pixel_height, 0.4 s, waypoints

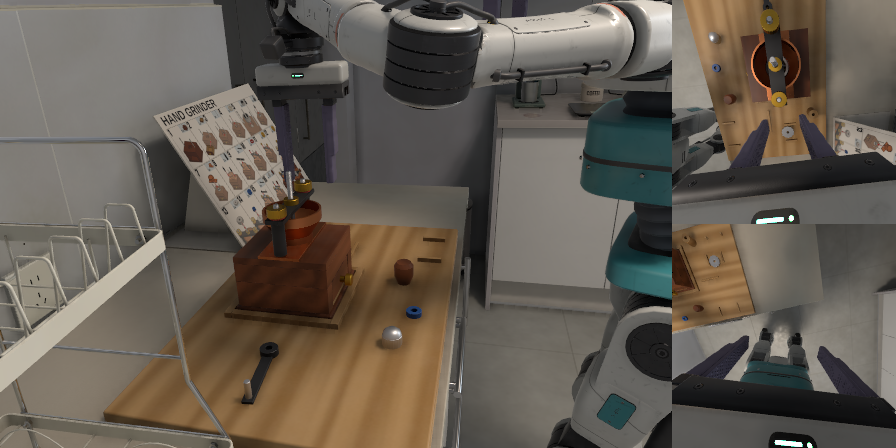R 302 67 1003, 0 100 0, 58 0 81, 128. L -52 236 787, 1 100 -1, -98 1 22, 56. Base. Camera 415, -2 38 93, 100 5 0

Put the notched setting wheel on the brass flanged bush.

R503039347 L327222059501500500500 B500500500
